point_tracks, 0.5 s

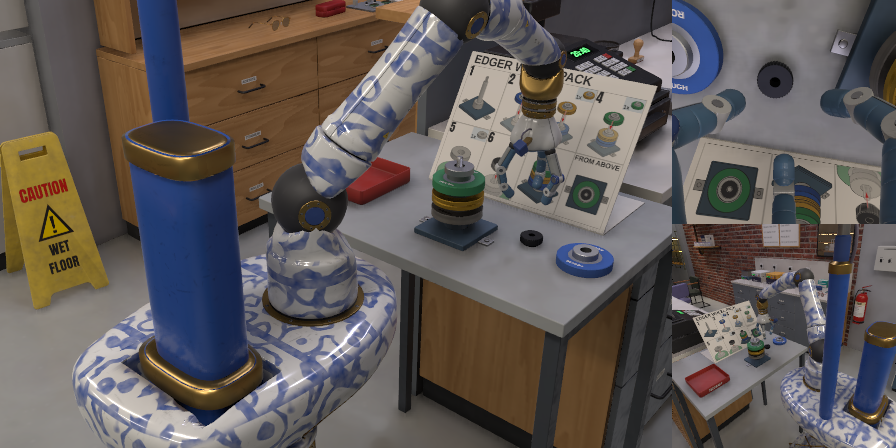R 363 -63 1465, 2 89 45, -50 -38 78, 61, tips 0 -39 146, 33 19 146, -33 19 146. Base. Camera 726, -2 -89 -45
0: (535.8, 128.0, 1.411)
1: (545.2, 196.6, 1.433)
2: (515.2, 181.5, 1.496)
3: (0.000, -0.039, 0.146)
4: (0.033, 0.019, 0.146)
5: (-0.033, 0.019, 0.146)
base: (0.000, 0.000, 0.000)

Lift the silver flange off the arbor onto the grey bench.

0: (483.6, 72.7, 1.401)
1: (494.3, 143.2, 1.422)
2: (464.8, 129.6, 1.488)
3: (0.000, -0.041, 0.146)
4: (0.035, 0.021, 0.146)
5: (-0.035, 0.020, 0.146)
